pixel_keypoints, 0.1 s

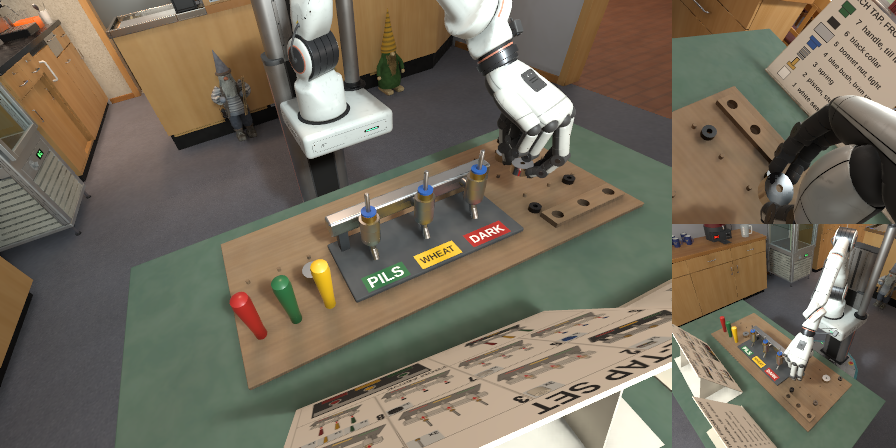R 375 -125 647, 15 70 70, 62 48 -62, 31, tips 21 39 176, 34 92 178, 9 92 177, -14 60 80, -31 60 72. Base. Camera 518, -14 -70 -70

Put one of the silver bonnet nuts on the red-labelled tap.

R696298435669386438688396452t502512497i499494498m500497499r499500500l501500500
